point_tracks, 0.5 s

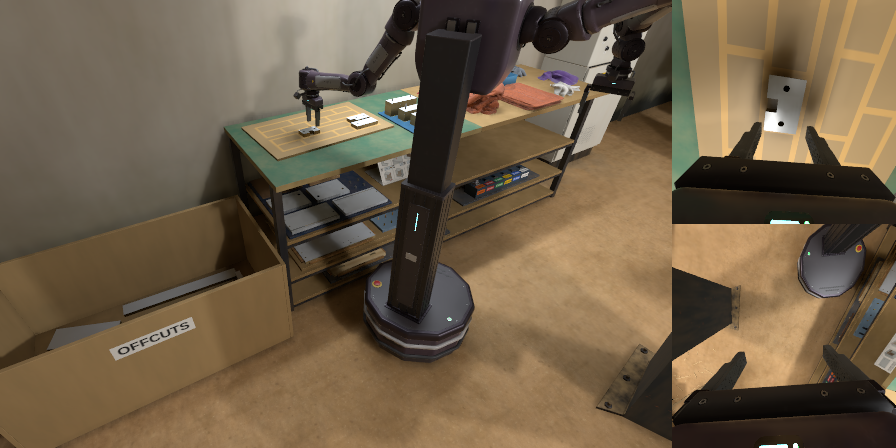R 906 -380 1311, 0 80 61, -82 -35 46, 110. L -110 -497 1849, 0 79 61, -60 -49 63, 63. Base. Camera 1635, 0 -79 -61
0: (614.6, 76.2, 1.239)
1: (621.1, 116.3, 1.282)
2: (578.1, 108.1, 1.341)
10: (311.3, 95.5, 1.776)
11: (307.5, 117.5, 1.875)
12: (317.1, 123.0, 1.823)
base: (0.000, 0.000, 0.000)

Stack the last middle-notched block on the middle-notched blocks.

0: (614.6, 76.2, 1.239)
1: (621.1, 116.3, 1.282)
2: (578.1, 108.1, 1.342)
10: (310.3, 97.2, 1.775)
11: (307.0, 119.2, 1.875)
12: (315.7, 124.8, 1.820)
